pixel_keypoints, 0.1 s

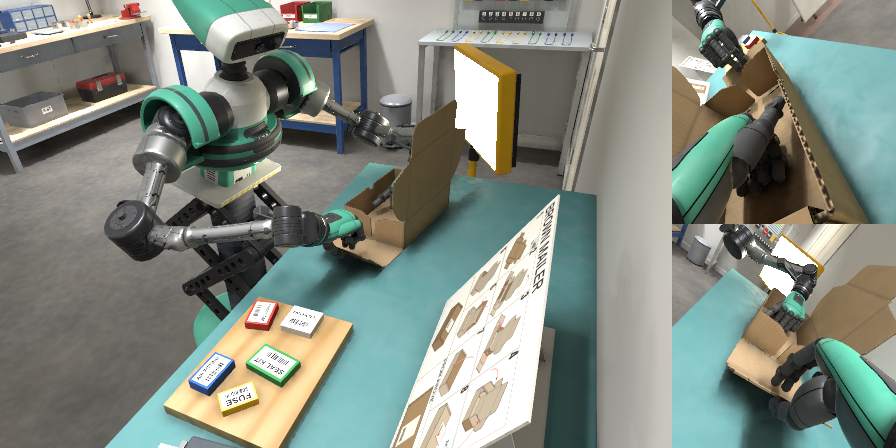R 19 50 1005, 28 64 72, 57 -71 41, 13, tips 15 30 125, 24 57 126, 7 59 126, -10 40 66, -21 39 60. L 166 -20 1217, 0 90 43, 57 -35 74, 0, tips 57 -103 75, 21 -29 86, 5 -34 83, -9 -31 85, -23 -32 79. Base. Camera 616, -5 -85 -53

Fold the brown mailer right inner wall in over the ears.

R495476501507539502513525499t500498500i499493500m500494500r500500500l500500500 L567430508564493510561497510t500500501i499501502m499496510r500500500l501500500 B500500500
